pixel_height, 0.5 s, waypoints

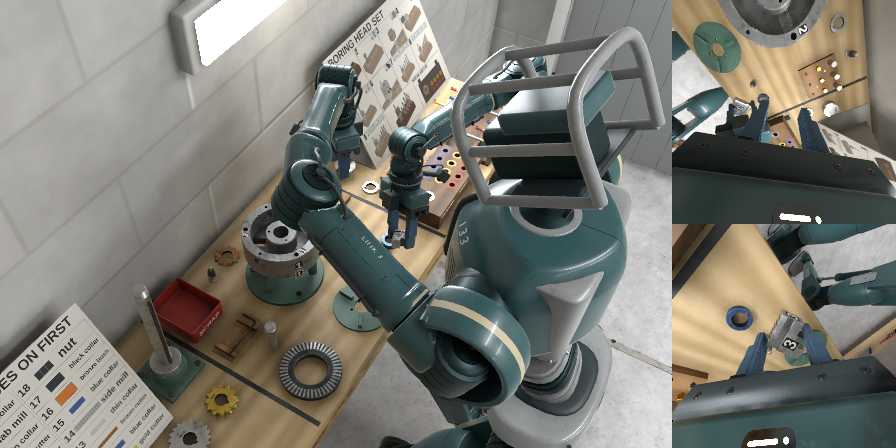R 132 1141 947, -3 93 -36, 53 -29 -80, 48. L 2 979 1001, 2 100 4, -33 -3 94, 42. Base. Camera 1219, 0 76 65, 100 0 0

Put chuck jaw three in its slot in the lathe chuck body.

R389232098466597448490 L351159258522609517500 B500500500
